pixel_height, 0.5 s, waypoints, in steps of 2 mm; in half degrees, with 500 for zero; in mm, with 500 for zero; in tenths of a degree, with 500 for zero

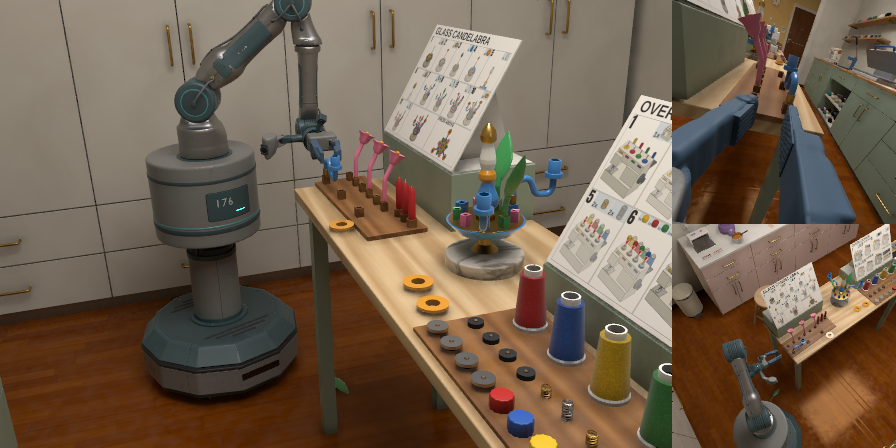R -58 514 1859, 20 9 -98, -98 0 -20, 30. Base. Camera 1330, -2 36 93, 100 5 0

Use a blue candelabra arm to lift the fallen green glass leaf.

R318156418470488493500 B500500500
